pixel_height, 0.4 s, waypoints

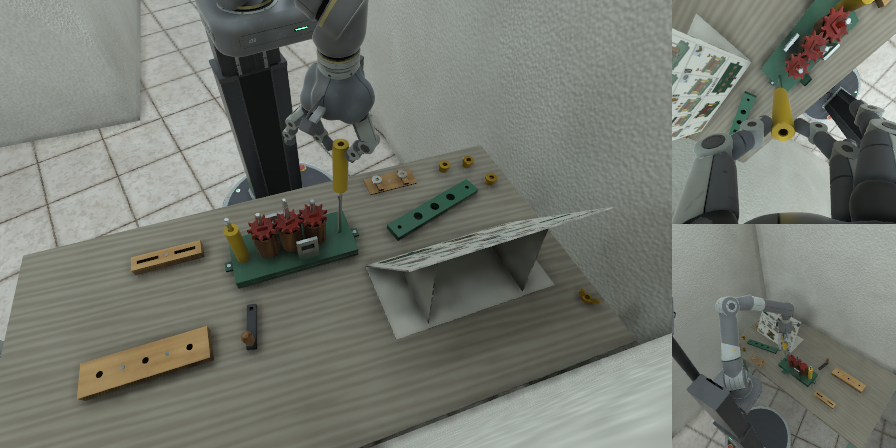R 5 451 483, 1 99 12, -85 -6 53, 25, tips 0 -27 175, 30 94 176, 0 22 177, -30 99 175. Base. Camera 781, 0 83 56, 100 0 0

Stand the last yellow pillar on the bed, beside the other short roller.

R338187208501500500485t500510497i500500500m500486495r500500500 B500500500
